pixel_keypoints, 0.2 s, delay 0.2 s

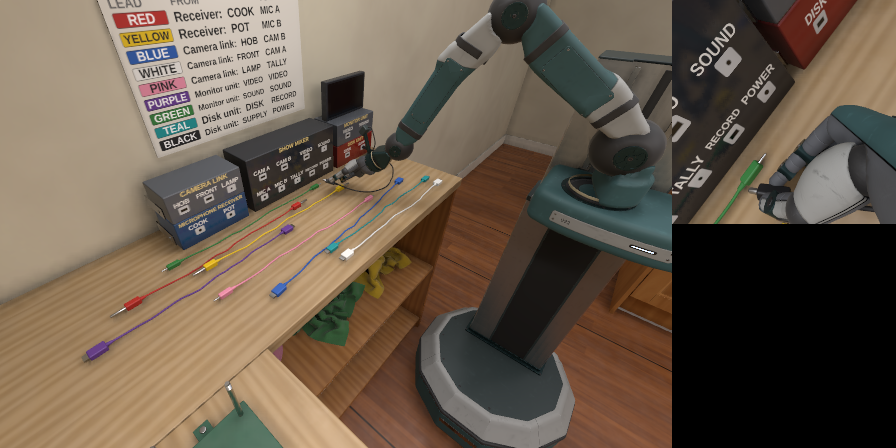R -11 -137 977, -89 45 10, 8 -6 99, 0, tips 15 35 124, 16 57 126, 7 44 63. Base. Camera 540, 0 -79 -62

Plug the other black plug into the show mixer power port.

R536403524500423541502425531t501512496i502488495m500500500 B500500500
